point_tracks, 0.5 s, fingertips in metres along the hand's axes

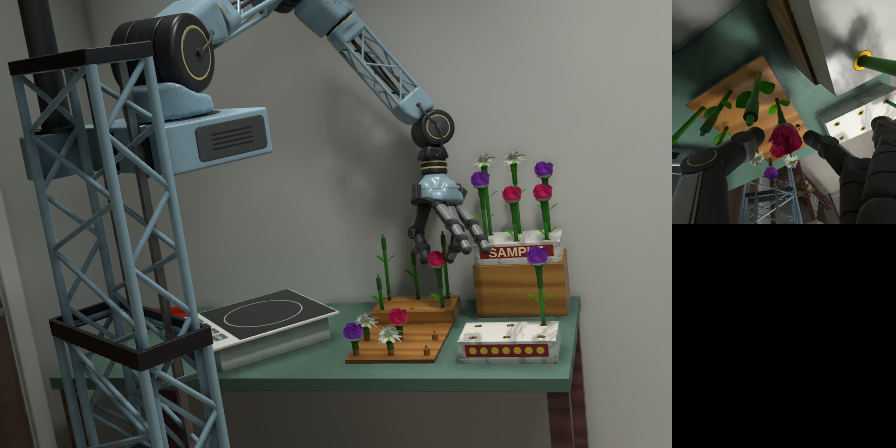R 226 65 1925, 3 100 -6, 62 -7 -78, 52, tips 0 -38 176, 30 115 165, 0 37 179, -30 115 165. Camera 666, -13 -97 -21
0: (434.3, 198.6, 1.932)
1: (425.1, 253.0, 1.953)
2: (448.1, 251.6, 1.897)
3 thumb: (0.000, -0.038, 0.176)
4 index: (0.030, 0.115, 0.165)
5 middle: (0.000, 0.037, 0.179)
6 ring: (-0.030, 0.115, 0.165)

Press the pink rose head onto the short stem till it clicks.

0: (434.0, 194.6, 1.930)
1: (425.1, 249.0, 1.950)
2: (447.5, 247.6, 1.895)
3 thumb: (0.000, -0.036, 0.176)
4 index: (0.030, 0.124, 0.157)
5 middle: (0.000, 0.034, 0.179)
6 ring: (-0.030, 0.125, 0.157)
